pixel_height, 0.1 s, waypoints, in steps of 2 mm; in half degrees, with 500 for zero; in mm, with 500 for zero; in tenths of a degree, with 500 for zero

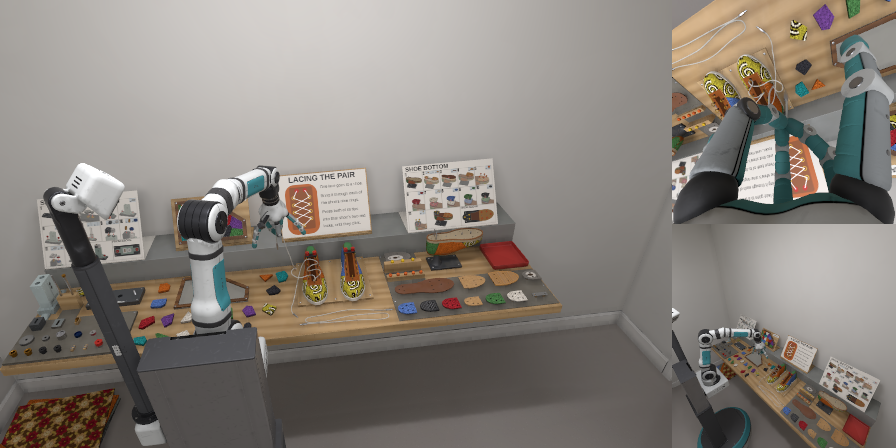R -259 863 1343, 1 99 14, -33 -13 94, 0, tips 0 -6 135, 91 -30 144, 5 5 136, -6 4 134, -91 -29 144. Base. Camera 1203, -3 53 85, 100 5 0

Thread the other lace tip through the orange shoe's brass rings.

R275238160496501500500t500507494i499500500m494495495r505497496l500500500 B500500500
